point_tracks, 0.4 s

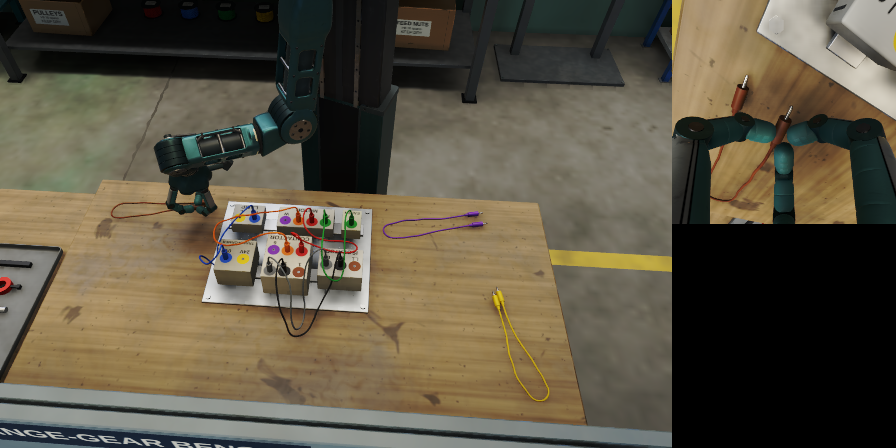R -342 -34 1308, -6 68 73, -7 73 -68, 12, tips 0 -17 137, 11 6 136, -11 7 136. Base. Camera 1866, 0 -63 -77
0: (188.7, 172.7, 1.220)
1: (197.2, 204.7, 1.319)
2: (194.0, 214.0, 1.297)
3: (0.000, -0.017, 0.137)
4: (0.011, 0.006, 0.136)
5: (-0.011, 0.007, 0.136)
base: (0.000, 0.000, 0.000)

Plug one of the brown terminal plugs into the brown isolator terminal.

0: (194.4, 181.9, 1.193)
1: (189.5, 221.1, 1.270)
2: (182.5, 224.9, 1.251)
3: (0.000, -0.009, 0.131)
4: (0.010, 0.002, 0.135)
5: (-0.010, 0.003, 0.134)
